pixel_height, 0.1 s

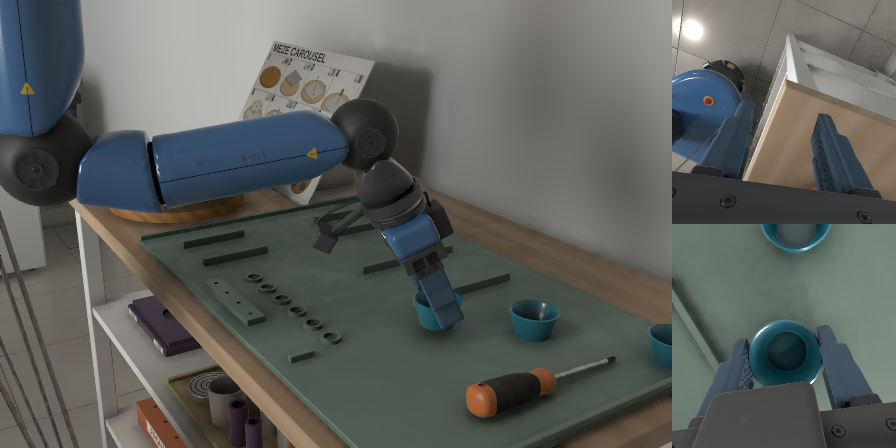R 121 383 803, 42 91 8, 19 0 -98, 56. L -535 347 1432, 0 100 0, 74 0 67, 50. Base. Camera 429, 0 34 94, 100 0 0

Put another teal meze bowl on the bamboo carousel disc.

R439290059500500500491 L056141082 B500500500
